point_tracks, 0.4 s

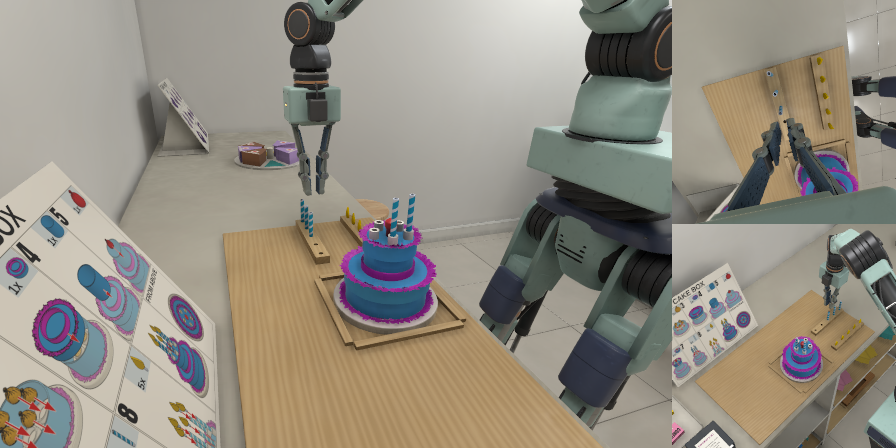R -45 -80 770, 0 92 40, 95 -12 28, 13. Base. Camera 383, 2 -91 -40
0: (311.1, 120.8, 0.722)
1: (304.3, 183.3, 0.765)
2: (320.6, 181.8, 0.775)
base: (0.000, 0.000, 0.000)

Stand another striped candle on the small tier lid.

0: (308.9, 152.3, 0.754)
1: (301.9, 210.4, 0.797)
2: (317.6, 208.8, 0.807)
